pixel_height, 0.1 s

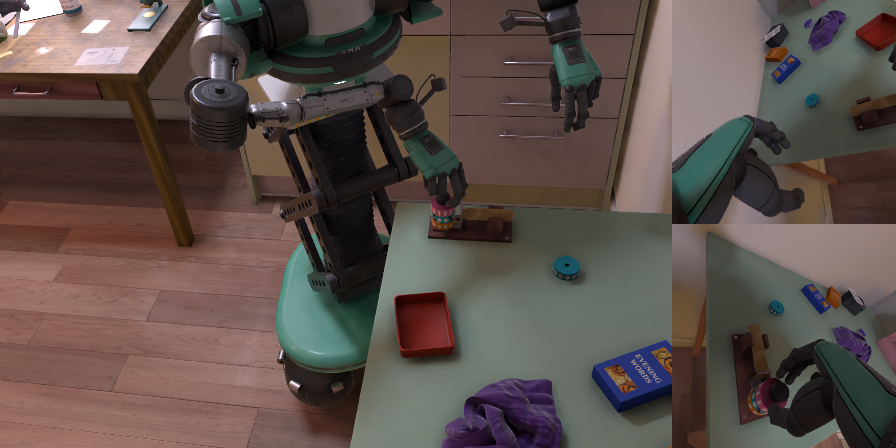R 112 906 1065, 1 100 0, 66 -1 -75, 33, tips 15 23 124, 23 71 125, 6 71 125, -10 40 66, -21 39 60. L 352 813 1157, 1 100 0, -19 0 98, 54, tips 15 -12 124, 24 -81 126, 6 -81 125, -10 -41 66, -21 -39 60. Base. Camera 993, -7 67 74, 99 10 0

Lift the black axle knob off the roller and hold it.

R443193086500553501499t500500500i500500500m500500500r500500499l500500500 L563114180500500500499t500500500i500500500m500500500r501500500l500500500
